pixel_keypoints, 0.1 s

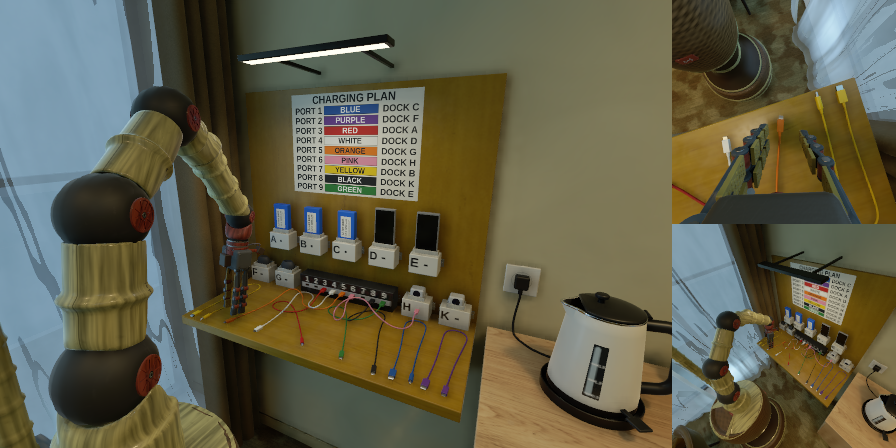R -319 247 1011, -12 98 13, -74 -18 65, 48. Base. Camera 552, 0 -97 -26

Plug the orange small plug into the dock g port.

R402571498401630507395622493 B500500500
